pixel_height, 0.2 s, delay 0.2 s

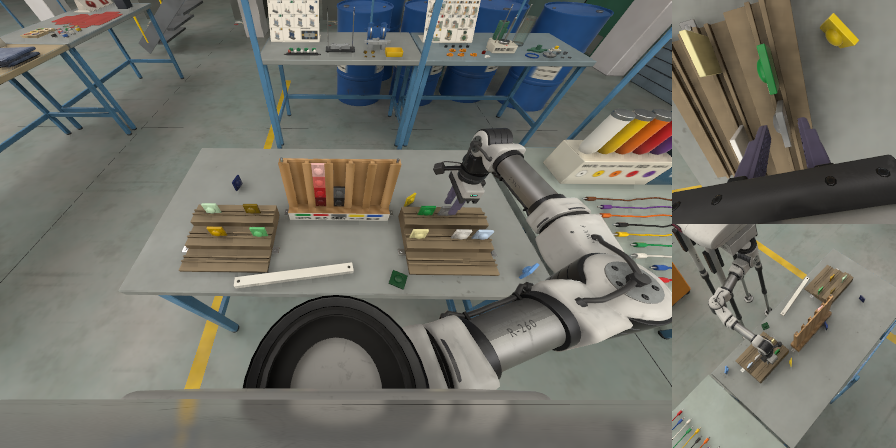R 361 539 455, 0 100 0, 2 0 100, 34. Base. Head 0 54. Camera 644, 0 81 58, 100 0 0

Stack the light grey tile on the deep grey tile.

R450205104500500500466 B500500500
